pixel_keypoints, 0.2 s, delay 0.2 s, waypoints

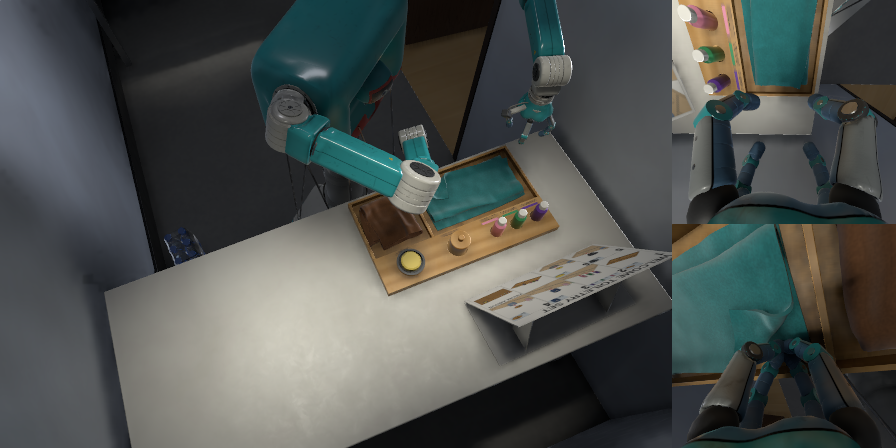R 270 -115 1497, 30 52 80, -70 -45 55, 1, tips 0 -7 124, 7 0 124, 0 7 123, -7 0 123. L 507 -256 1321, 7 44 90, -92 -33 23, 69, tips 0 41 123, 41 0 123, 0 -41 123, -42 0 123. Base. Camera 1355, -6 -44 -90

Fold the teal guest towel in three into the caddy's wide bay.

R584400487597443481582431495t500480499i520500500m500518501r481500500 L701312500670349500706364499t500500500i500500500m500500500r500500500 B500500500
